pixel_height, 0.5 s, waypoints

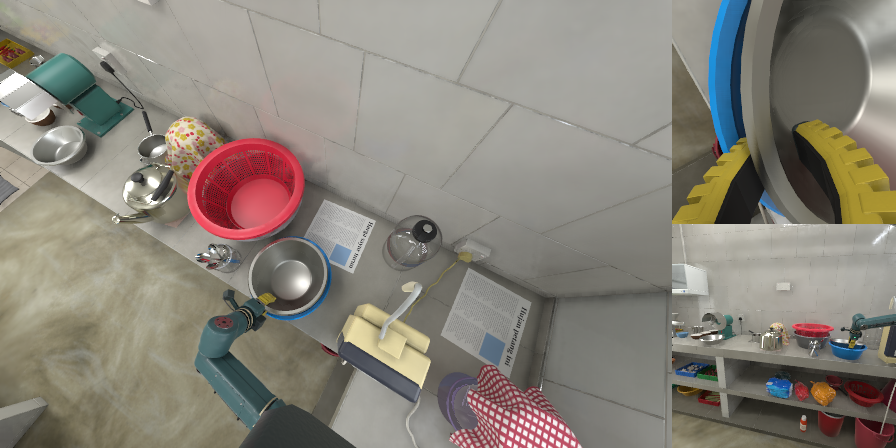R -230 810 28, 22 91 35, 53 -41 74, 18. Base. Camera 939, 0 93 36, 100 0 0

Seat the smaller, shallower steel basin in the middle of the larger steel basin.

R267301129500501500540 B500500500
